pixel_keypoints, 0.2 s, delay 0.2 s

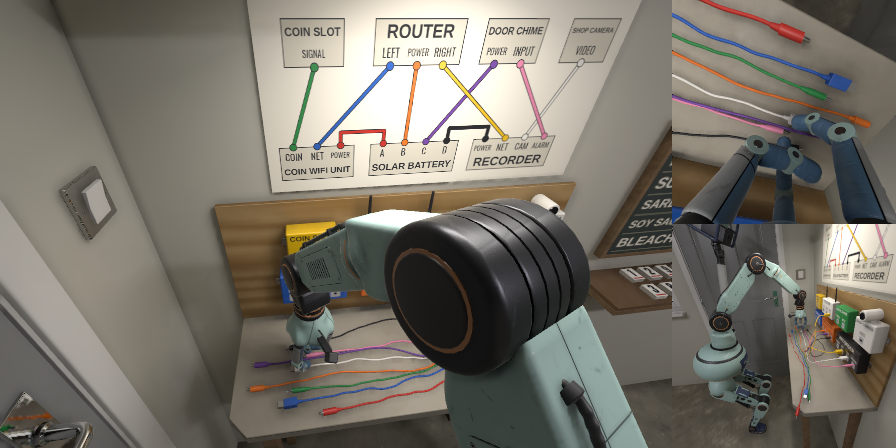R -53 289 667, -2 83 55, -100 -2 0, 28, tips 0 28 102, 16 9 146, -17 10 147. Base. Head -8 34. Camera 1428, 0 -83 -56

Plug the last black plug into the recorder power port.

R460602545474655548450661530t500500500i500500500m500500500 E500501
